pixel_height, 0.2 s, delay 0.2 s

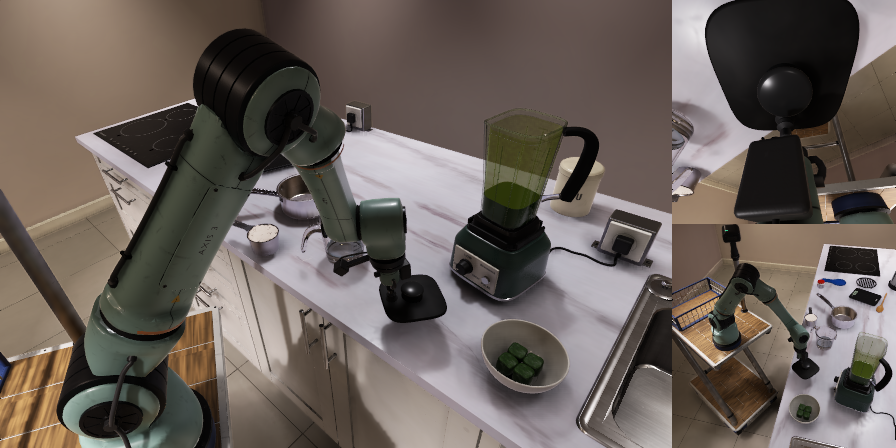R 75 623 606, 9 100 1, 29 -2 -96, 0. Camera 711, -4 58 82, 100 7 0

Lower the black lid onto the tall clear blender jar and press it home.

R397268161501489496500
